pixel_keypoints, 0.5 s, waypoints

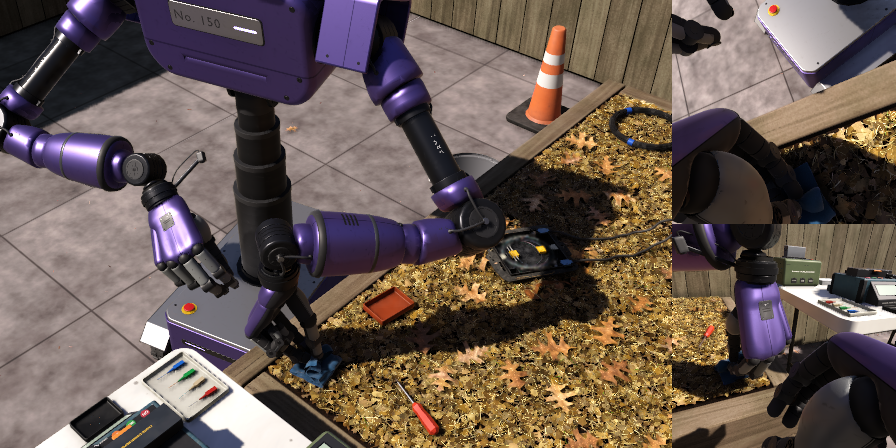R -274 134 2058, 54 69 48, 11 51 -85, 26, tips 26 56 218, 42 108 219, 11 108 219, -17 70 116, -37 68 105. L -56 300 1950, 55 79 28, 70 -25 -66, 0, tips 27 -73 215, 41 -96 218, 10 -95 217, -18 -74 100, -39 -72 90. Camera 2066, 0 -77 -63

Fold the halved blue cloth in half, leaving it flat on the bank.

R360531499390570501390588498t500500500m500500500r500501499l500500500 L451629495489684487470690503t499527503i501480501m500477502r500503514l502504514
